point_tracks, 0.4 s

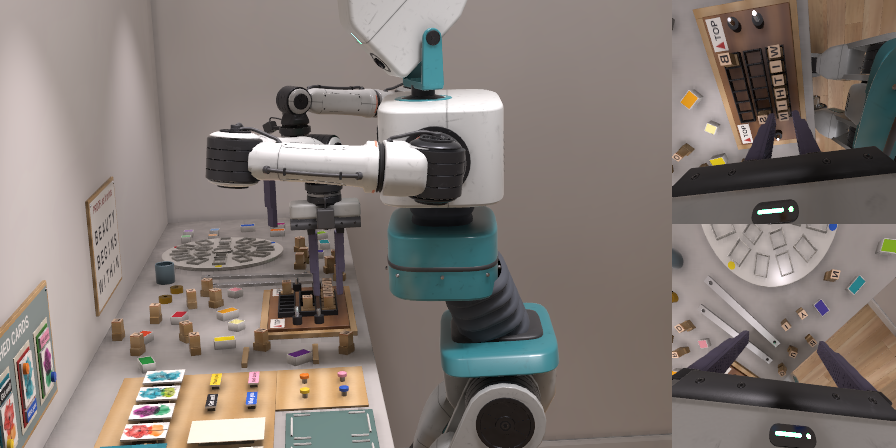R -82 -17 2253, 4 97 22, 81 -16 56, 128. L -15 120 1897, 4 98 21, 100 -5 4, 31. Base. Camera 1422, -4 -97 -22
0: (295.6, 162.3, 2.226)
1: (270.0, 220.8, 2.211)
2: (325.2, 210.4, 2.295)
10: (324.4, 224.3, 1.871)
11: (340.9, 286.0, 1.898)
12: (313.5, 287.4, 1.896)
base: (0.000, 0.000, 0.000)

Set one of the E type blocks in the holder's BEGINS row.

0: (295.8, 162.3, 2.226)
1: (270.2, 220.7, 2.211)
2: (325.3, 210.4, 2.295)
10: (326.1, 217.3, 1.819)
11: (345.6, 280.7, 1.842)
12: (319.5, 285.1, 1.823)
